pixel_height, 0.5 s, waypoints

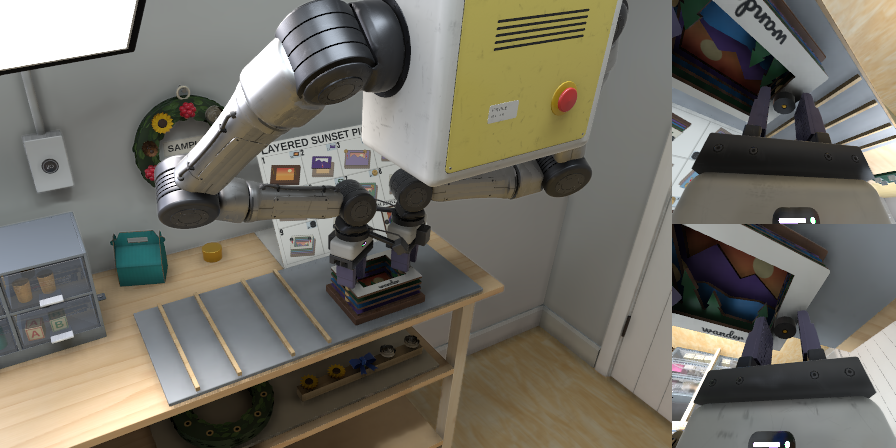R 156 722 1070, -1 100 0, 49 0 87, 33. L 39 721 1008, 0 100 0, -49 0 -87, 33. Base. Camera 814, 1 51 86, 100 -1 0

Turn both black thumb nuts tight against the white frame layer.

R403258092500367500500 L350275093500367501500 B500500500
